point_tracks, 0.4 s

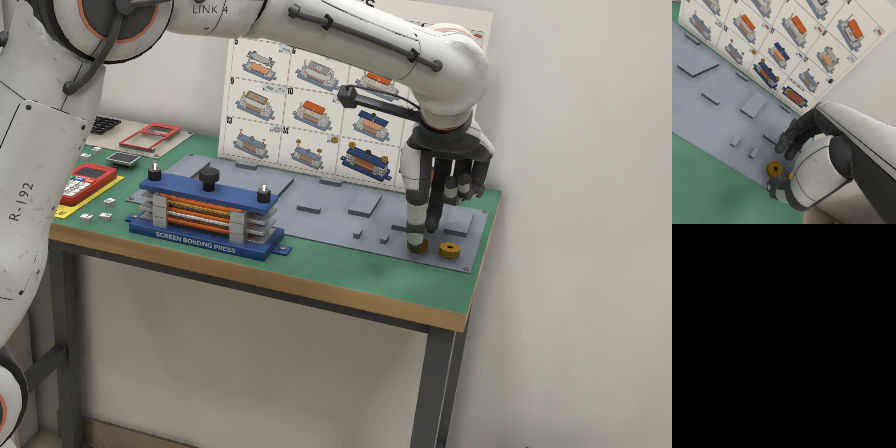R 117 2 1146, -8 90 43, 27 -39 88, 41, tips 21 35 176, 34 97 178, 9 97 178, -14 57 94, -30 55 84. Base. Camera 523, 9 -90 -43
0: (430.6, 143.5, 1.094)
1: (414.9, 233.6, 1.119)
2: (423.0, 216.4, 1.172)
3: (0.021, 0.035, 0.176)
4: (0.034, 0.097, 0.178)
5: (0.009, 0.097, 0.178)
6: (-0.014, 0.057, 0.094)
7: (-0.030, 0.055, 0.084)
base: (0.000, 0.000, 0.000)

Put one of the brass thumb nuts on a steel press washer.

0: (429.4, 155.5, 1.103)
1: (413.9, 244.7, 1.126)
2: (422.0, 227.3, 1.180)
3: (0.022, 0.035, 0.176)
4: (0.034, 0.098, 0.178)
5: (0.009, 0.098, 0.177)
6: (-0.014, 0.057, 0.093)
